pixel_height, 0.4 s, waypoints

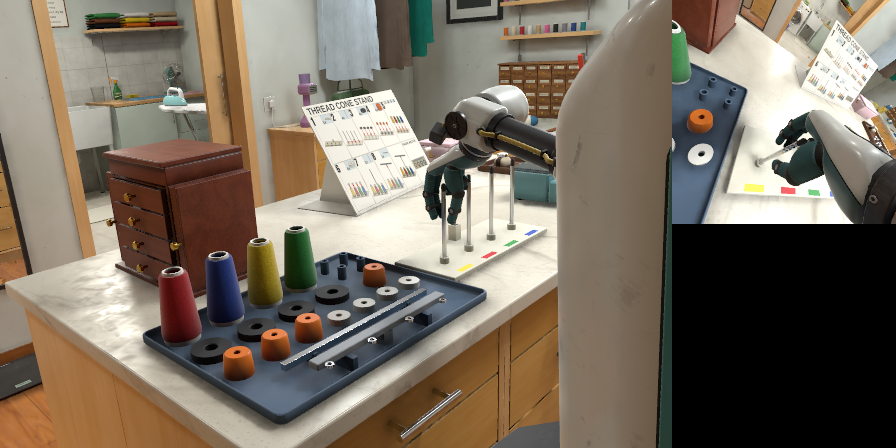R 174 311 1038, -4 100 4, -47 -5 88, 23, tips 15 28 124, 24 66 126, 6 66 125, -10 42 64, -22 40 58. Base. Camera 416, -2 29 96, 100 7 0

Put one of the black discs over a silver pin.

R435161204500499499502t500499500i499501499m500501500r500499502l501499502 B500500500
